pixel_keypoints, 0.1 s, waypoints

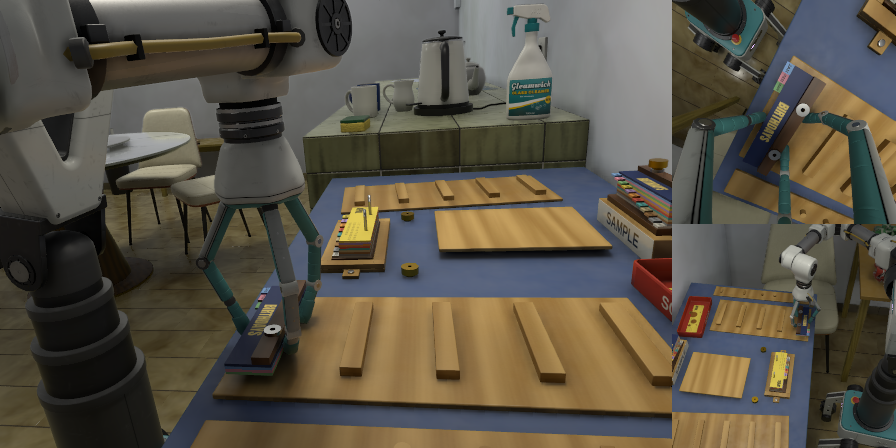R -60 111 510, 8 94 32, 98 -3 -18, 57, tips 0 -37 199, 28 18 199, -29 18 199. Camera 1084, -8 -94 -32

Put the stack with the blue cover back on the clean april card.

R429494501417652497471653502t500504499i498497499m502497500
